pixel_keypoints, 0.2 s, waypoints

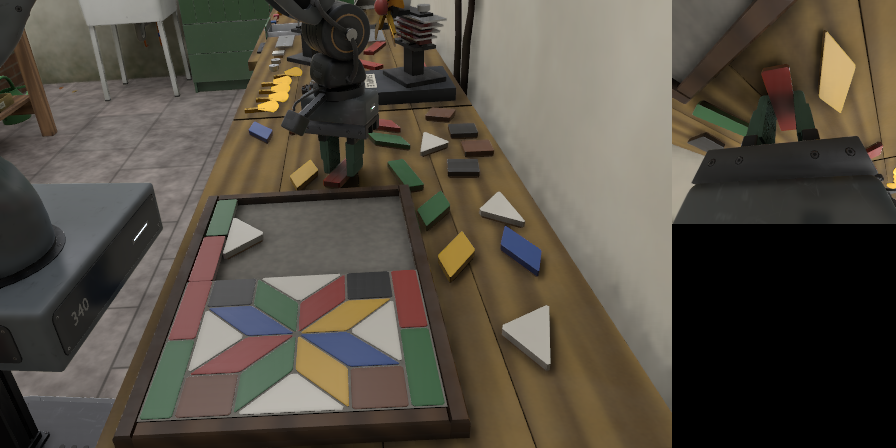R 11 -89 848, 6 87 50, -91 -15 38, 25. Camera 365, -6 -86 -50

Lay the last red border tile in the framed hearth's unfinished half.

R500257483517385486493381483
